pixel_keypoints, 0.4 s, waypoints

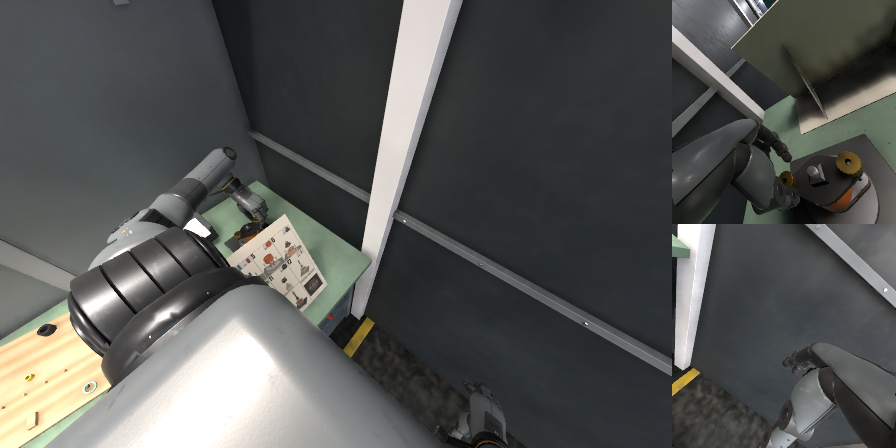R 307 453 545, 0 61 79, 64 -60 47, 96, tips 17 -13 122, 29 106 123, 6 107 125, -18 107 121. L -289 -14 826, 6 62 78, -93 -26 27, 21, tips 14 -18 124, 25 -68 125, 6 -44 75, -13 -40 66. Base. Head 40 52. Camera 1543, 0 -62 -78

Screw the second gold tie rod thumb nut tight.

R651779500t500500500i500500500m500500500r500500500 L413455509422489505428491511t504491499i500500500m500500500r500500500 B500500500
